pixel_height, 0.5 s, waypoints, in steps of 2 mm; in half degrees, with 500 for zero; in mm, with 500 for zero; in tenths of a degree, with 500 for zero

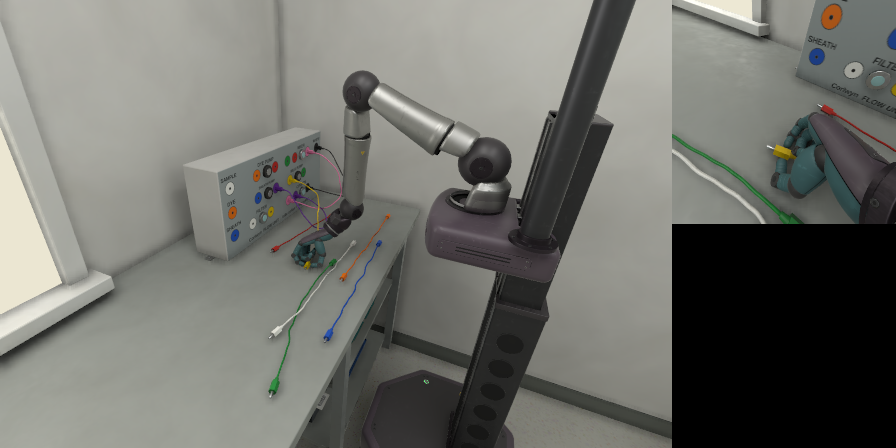R -68 619 904, -10 90 -42, -97 0 22, 9, tips 18 29 106, 18 63 108, 7 43 74, -10 40 66, -22 39 60. Base. Camera 1455, 2 45 89, 100 -4 0

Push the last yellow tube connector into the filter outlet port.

R306268417500500500491t500511496i502488495m500500498r500500499l501500499 B500500500
